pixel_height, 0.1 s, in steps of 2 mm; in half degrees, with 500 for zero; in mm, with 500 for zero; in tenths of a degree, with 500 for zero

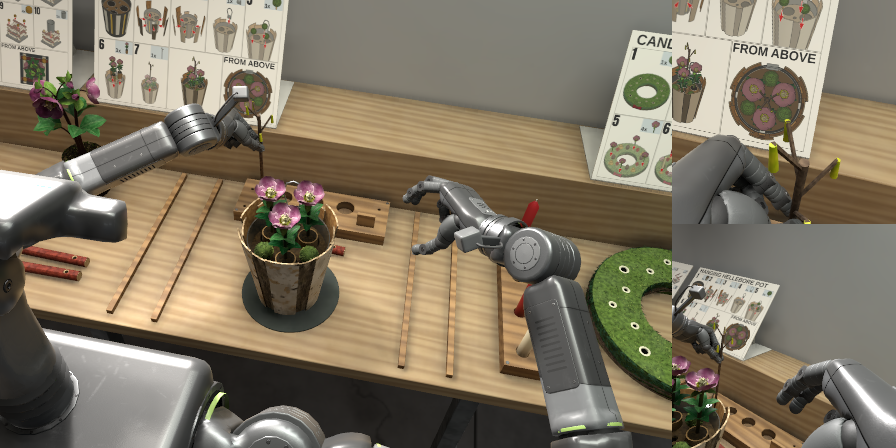R 162 620 592, -53 79 31, -8 -41 91, 66, tips 15 6 124, 24 87 125, 7 87 125, -10 40 66, -21 39 60. L -118 733 907, 60 77 22, 34 0 -94, 0, tips 15 -36 124, 16 -53 126, 6 -44 72, -10 -40 63, -21 -39 57. Base. Camera 1796, 4 73 68, 100 -6 0

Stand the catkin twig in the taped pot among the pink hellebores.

R416222588500500500499t500500500i500499500m500500500r500500500l500500499 L257143532t501488496i501508496m500500497r500500498l501499498 B500500500
